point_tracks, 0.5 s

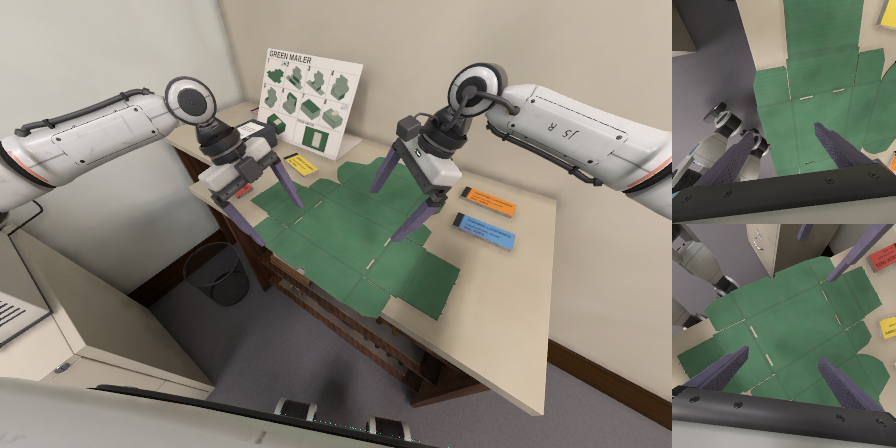R 111 -30 498, -32 59 74, -25 -81 54, 128. L -127 -8 503, 35 68 65, 60 -69 40, 111. Base. Camera 447, 0 -67 -74
0: (416.8, 167.6, 0.410)
1: (398.5, 237.4, 0.459)
2: (373.6, 185.6, 0.538)
10: (246.0, 175.9, 0.425)
11: (297.8, 200.4, 0.529)
12: (256.6, 240.5, 0.477)
base: (0.000, 0.000, 0.000)

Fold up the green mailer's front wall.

0: (401.9, 172.0, 0.459)
1: (362.1, 223.8, 0.513)
2: (378.2, 182.9, 0.598)
10: (248.3, 182.4, 0.436)
11: (298.0, 205.8, 0.539)
12: (259.4, 243.9, 0.489)
